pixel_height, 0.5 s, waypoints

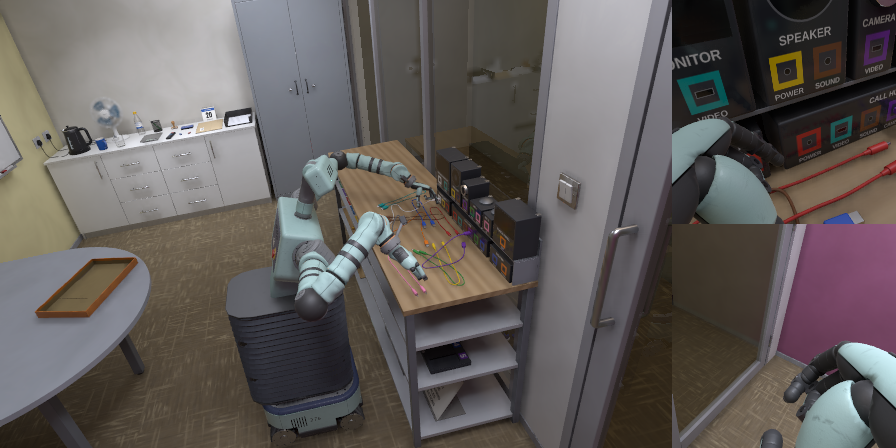R 152 770 1004, 51 85 14, 27 0 -96, 15, tips 14 20 90, 14 59 92, 6 36 62. L 299 925 1726, 9 79 -60, -99 2 -13, 50, tips 13 3 104, 12 -82 105, 5 -37 62. Base. Camera 1013, -7 49 87, 99 13 0

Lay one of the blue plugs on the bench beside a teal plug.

R422274243t500499500i500500500m500500500 L428210048503505502501t501500500i500500500m500500499 B500500500
